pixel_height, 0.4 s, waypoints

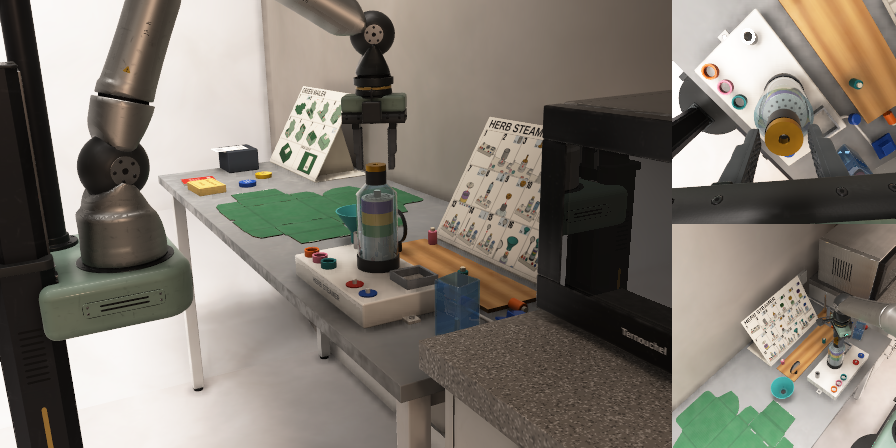R 61 248 1247, 0 100 0, 99 0 -17, 46. Base. Camera 491, -1 28 96, 100 4 0

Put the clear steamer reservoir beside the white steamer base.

R374150263500500501520 B500499500
